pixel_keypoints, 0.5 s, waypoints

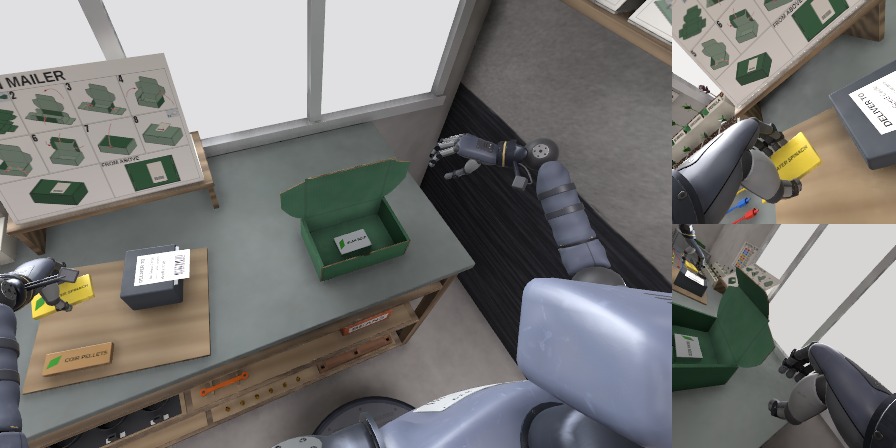R 274 -144 912, -52 33 79, -76 -60 -25, 41, tips 15 19 125, 21 74 126, 4 75 126, -13 76 122, -27 77 109. L -567 143 736, -7 58 81, 42 76 -50, 52, tips 16 -13 125, 20 -80 125, 4 -80 125, -13 -79 121, -27 -76 109. Base. Camera 810, 7 -59 -81

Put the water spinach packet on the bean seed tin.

R643381500613428501595404499t500501500i500499500m500500500r500499500l500500500 L261524505290587508287554498t501477496i500514498m500507499r500503500l500500500
